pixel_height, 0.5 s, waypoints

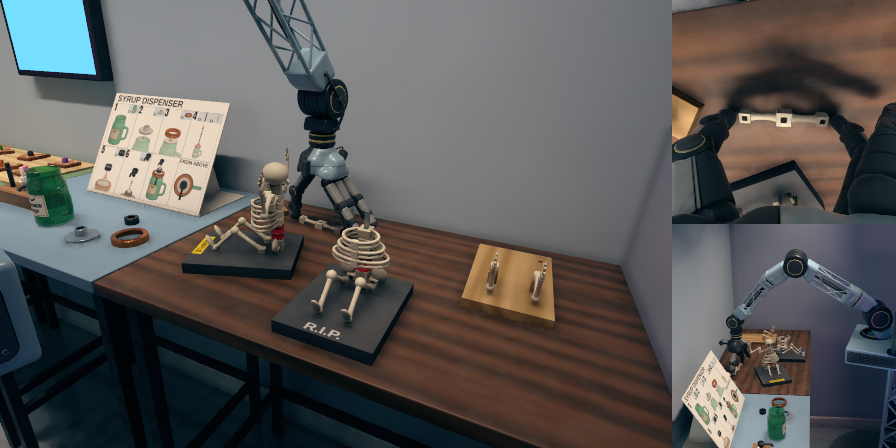R -25 355 890, 0 100 1, 82 1 -58, 132, tips 0 -78 176, 30 125 157, 0 77 178, -30 122 159. Camera 380, 1 38 92, 100 -3 0

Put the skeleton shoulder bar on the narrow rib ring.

R320218025500500500472t500517501i500497504m500470501r500499501
